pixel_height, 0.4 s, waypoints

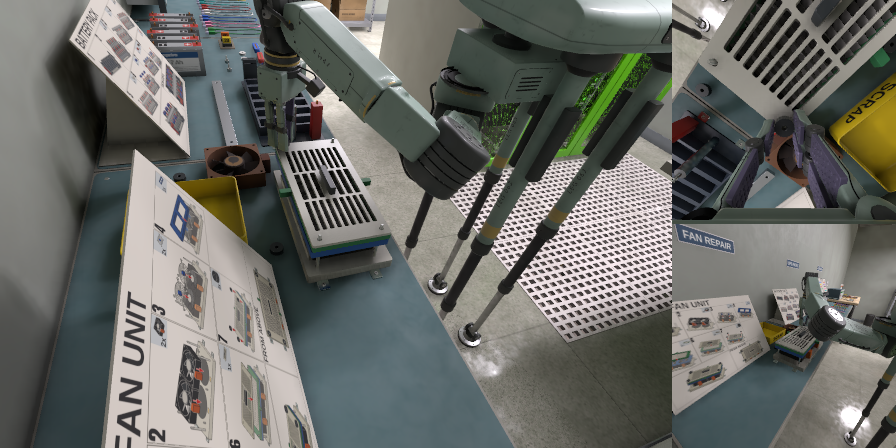R -73 397 653, 0 100 0, -48 0 -88, 23. Base. Camera 513, 7 70 71, 100 -9 0

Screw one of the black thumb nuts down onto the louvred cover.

R282136115501399501515 B499500500
